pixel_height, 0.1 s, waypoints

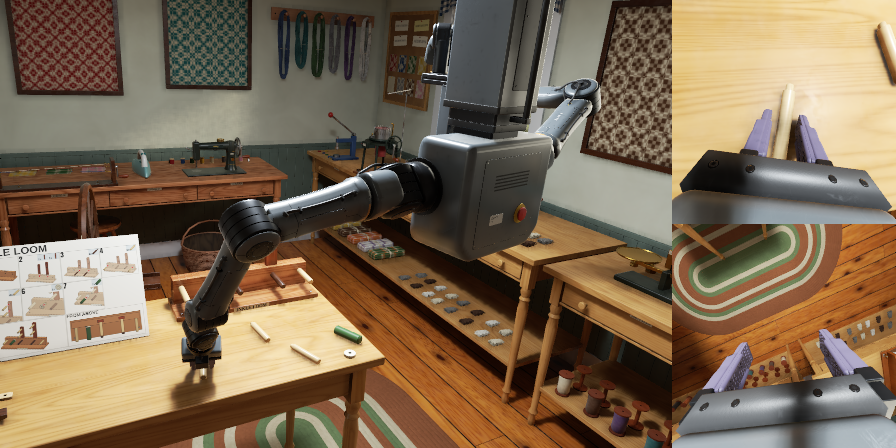R 515 406 1840, -13 99 7, -25 -10 96, 94. L -305 817 1181, -13 82 56, 97 -1 24, 34. Base. Camera 836, 2 33 95, 100 -6 0

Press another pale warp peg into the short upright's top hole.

L202362020500500500466 B500500500
